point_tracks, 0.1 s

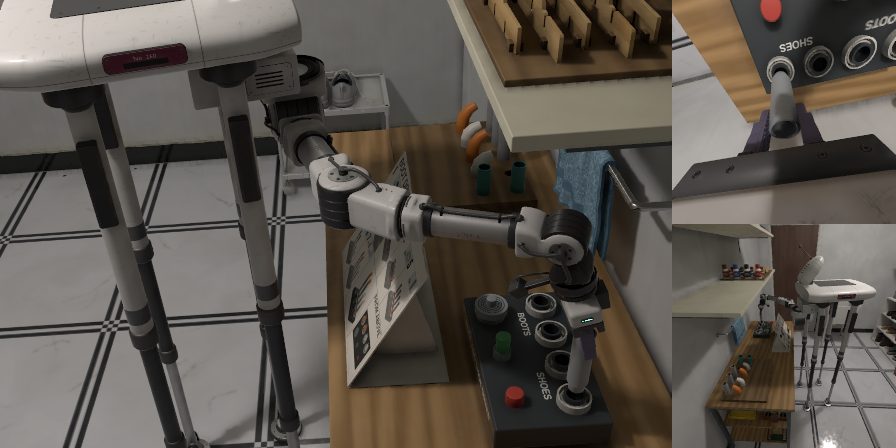R 402 192 1224, 31 77 56, -2 -58 81, 34. Base. Camera 1091, -7 -81 -58
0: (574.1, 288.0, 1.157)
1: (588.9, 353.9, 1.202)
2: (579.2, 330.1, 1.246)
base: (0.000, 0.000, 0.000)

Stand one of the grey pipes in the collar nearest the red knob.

0: (573.7, 289.3, 1.159)
1: (587.5, 352.6, 1.209)
2: (579.7, 333.4, 1.244)
